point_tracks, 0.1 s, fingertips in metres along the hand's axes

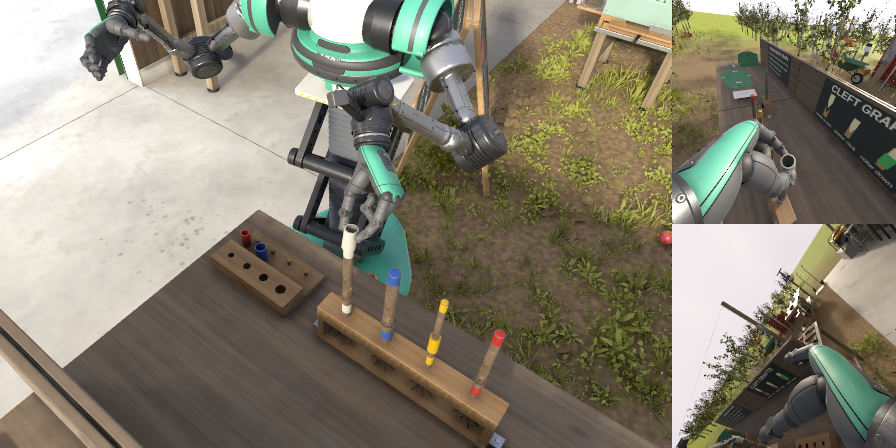R -428 -346 1051, 66 52 -54, -74 54 -39, 96, tips 15 -12 123, 21 106 124, 4 106 125, -13 107 122, -28 104 102. L 27 9 851, -48 85 23, -70 -53 48, 9, tips 15 -30 124, 15 -64 125, 7 -45 62, -10 -42 56, -22 -42 51. Base. Camera 953, 0 -69 -73
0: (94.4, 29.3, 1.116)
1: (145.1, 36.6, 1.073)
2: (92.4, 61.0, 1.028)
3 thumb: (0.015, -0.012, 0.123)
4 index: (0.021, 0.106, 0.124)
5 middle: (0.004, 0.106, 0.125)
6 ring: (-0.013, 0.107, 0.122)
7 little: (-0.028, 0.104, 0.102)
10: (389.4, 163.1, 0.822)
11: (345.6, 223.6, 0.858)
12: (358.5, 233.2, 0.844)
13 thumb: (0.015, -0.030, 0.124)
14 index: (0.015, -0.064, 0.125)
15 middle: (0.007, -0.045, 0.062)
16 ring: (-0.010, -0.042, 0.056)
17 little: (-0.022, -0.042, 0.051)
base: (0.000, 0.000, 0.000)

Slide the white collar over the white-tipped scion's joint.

0: (94.3, 29.2, 1.116)
1: (145.1, 36.6, 1.073)
2: (92.3, 61.0, 1.028)
10: (387.2, 164.0, 0.820)
11: (346.5, 226.1, 0.856)
12: (355.4, 232.8, 0.847)
13 thumb: (0.016, -0.044, 0.120)
14 index: (0.017, -0.052, 0.121)
16 ring: (-0.010, -0.043, 0.056)
